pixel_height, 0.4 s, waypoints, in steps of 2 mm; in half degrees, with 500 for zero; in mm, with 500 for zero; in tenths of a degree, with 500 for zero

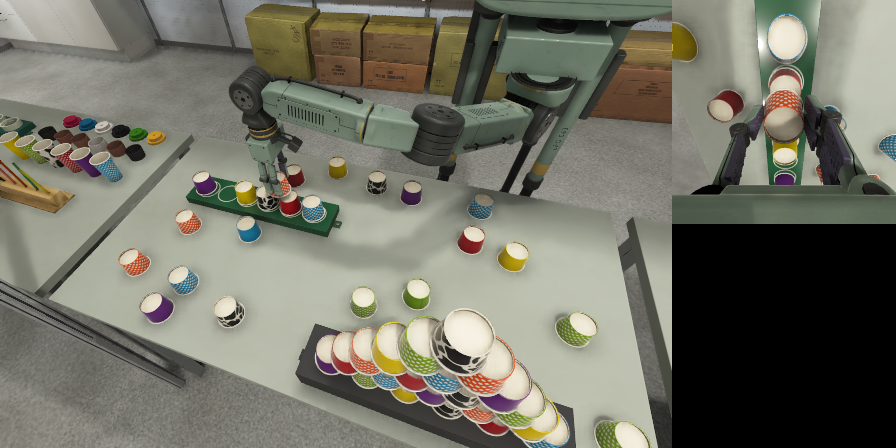R -186 570 603, 1 100 0, -33 1 -94, 51. Base. Camera 1517, -5 78 62, 100 7 0

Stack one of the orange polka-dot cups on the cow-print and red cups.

R274180471500500501499 B500500500
